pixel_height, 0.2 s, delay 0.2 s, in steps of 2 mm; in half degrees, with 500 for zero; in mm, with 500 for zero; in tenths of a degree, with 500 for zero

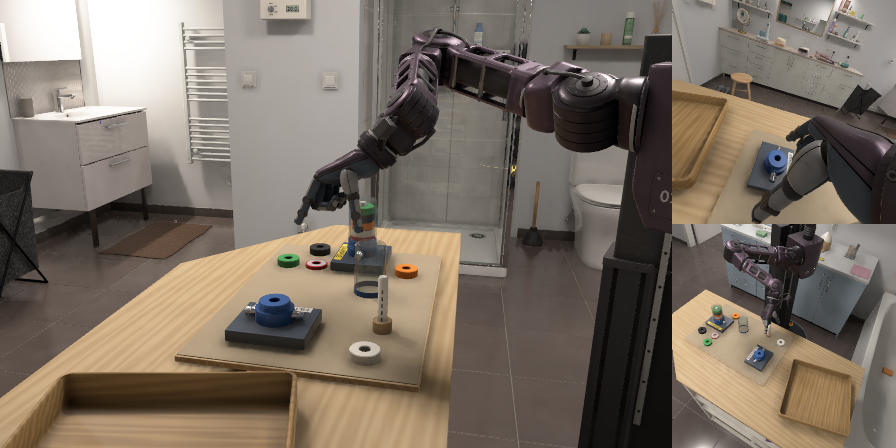R -12 253 841, -17 92 -36, -90 0 43, 60, tips 13 -11 103, 13 88 104, 5 36 62, -8 34 55, -18 32 50. Base. Camera 1282, 0 29 96, 100 0 0

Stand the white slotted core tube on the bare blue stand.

R327219517500508500488t500510501i500490501m501500500l500500500 B500500500
